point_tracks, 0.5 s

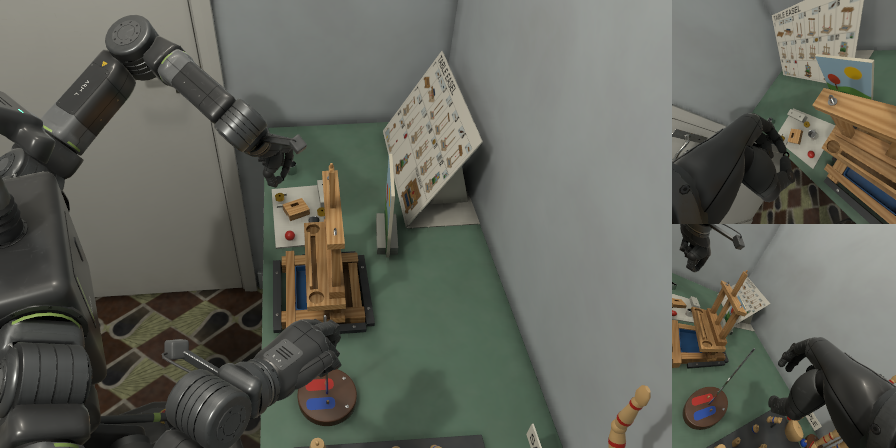R -34 196 811, 28 42 86, 59 -78 18, 46, tips 15 16 124, 24 77 125, 6 77 125, -10 40 66, -21 39 59. L -118 -92 1184, -1 73 68, -36 63 -69, 0, tips 18 -35 106, 19 -56 108, 7 -44 65, -10 -42 58, -22 -41 53. Base. Camera 1021, 0 -71 -71
0: (281.4, 339.1, 0.707)
1: (297.9, 378.0, 0.805)
2: (325.4, 340.1, 0.817)
3: (0.015, 0.016, 0.124)
4: (0.024, 0.077, 0.125)
5: (0.006, 0.077, 0.125)
6: (-0.010, 0.040, 0.066)
7: (-0.021, 0.039, 0.059)
10: (275.8, 131.4, 1.103)
11: (277.2, 182.3, 1.177)
12: (281.3, 176.7, 1.192)
13: (0.018, -0.035, 0.106)
14: (0.019, -0.056, 0.108)
15: (0.007, -0.044, 0.065)
16: (-0.010, -0.042, 0.058)
17: (-0.022, -0.041, 0.053)
base: (0.000, 0.000, 0.000)

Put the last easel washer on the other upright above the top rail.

0: (281.4, 339.0, 0.707)
1: (297.9, 378.0, 0.805)
2: (325.3, 340.3, 0.817)
10: (264.4, 142.9, 0.994)
11: (265.9, 198.2, 1.068)
12: (272.0, 192.5, 1.081)
13: (0.018, -0.038, 0.105)
14: (0.019, -0.053, 0.107)
15: (0.007, -0.044, 0.067)
16: (-0.010, -0.041, 0.060)
17: (-0.021, -0.040, 0.055)
